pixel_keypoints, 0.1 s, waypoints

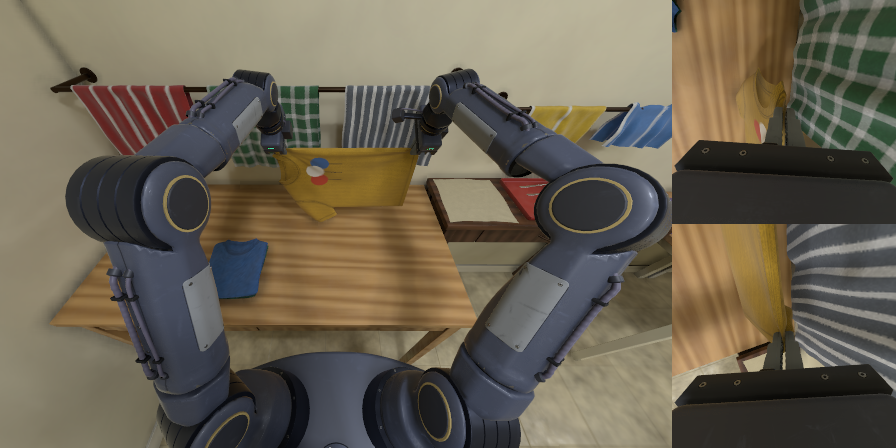R 231 -220 658, 1 17 99, 0 -99 17, 4. L -156 -221 659, 1 17 99, 1 -99 17, 4. Base. Head 0 49. Camera 1502, 0 -66 -75

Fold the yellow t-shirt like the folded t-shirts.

R594369498577406500577399497 L434370498446399498446405500 B501500500 E499500
